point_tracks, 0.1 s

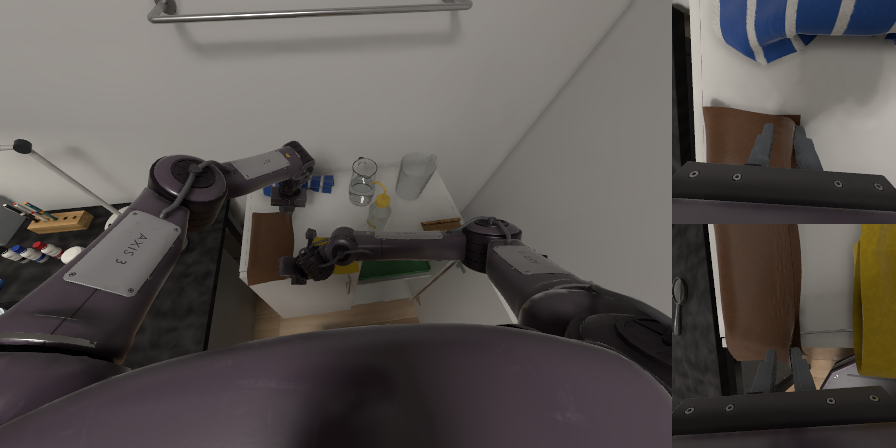R -148 145 691, -51 26 82, 86 17 48, 17. L -180 -48 813, -27 41 87, 96 3 28, 24. Base. Camera 1039, 0 -54 -84
0: (302.3, 265.9, 0.593)
1: (281.1, 269.6, 0.682)
2: (292.8, 270.4, 0.700)
10: (288.4, 192.3, 0.709)
11: (291.6, 210.1, 0.819)
12: (279.1, 209.6, 0.807)
base: (0.000, 0.000, 0.000)

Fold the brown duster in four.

0: (304.6, 265.3, 0.591)
1: (281.7, 269.0, 0.678)
2: (296.0, 270.0, 0.700)
10: (290.2, 191.4, 0.707)
11: (293.9, 209.5, 0.818)
12: (280.1, 208.9, 0.804)
